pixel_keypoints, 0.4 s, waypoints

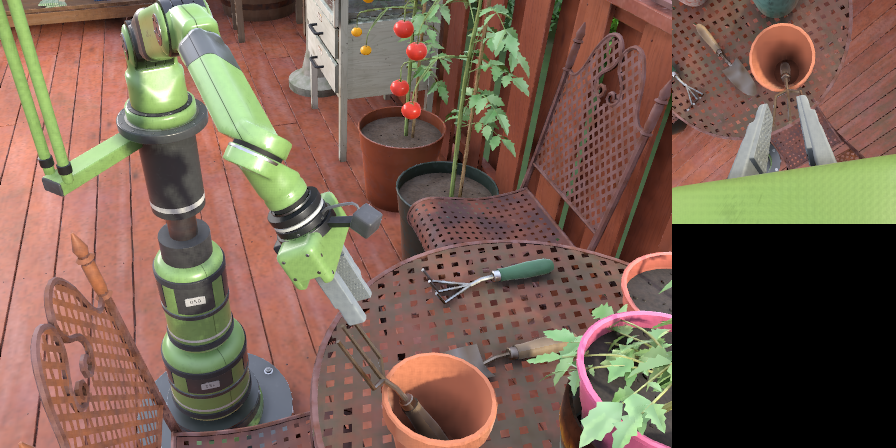R 30 103 770, 47 76 45, -19 59 -79, 31. Camera 1506, 0 -80 -60

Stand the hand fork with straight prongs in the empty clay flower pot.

R467467465524540500509636434
